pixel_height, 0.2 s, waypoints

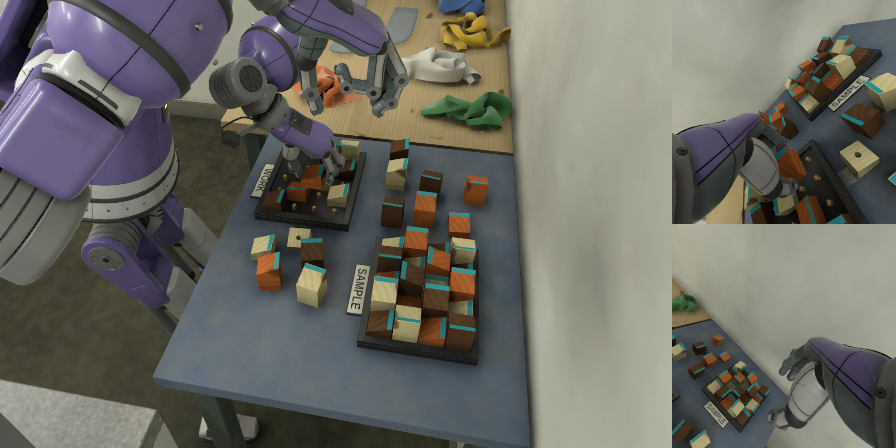R 10 320 505, 1 100 0, 100 -1 5, 51, tips 15 14 124, 24 80 126, 6 80 125, -10 40 66. L -46 623 745, 5 97 23, -98 1 17, 33, tips 15 -22 124, 24 -70 125, 6 -71 125, -10 -43 55. Base. Camera 730, -1 71 70, 100 1 0

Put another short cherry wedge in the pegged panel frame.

R347101410500500500499i500500500r500500499 L312185078501498501485t503477494i499512497m500510497r500500500 B500500500
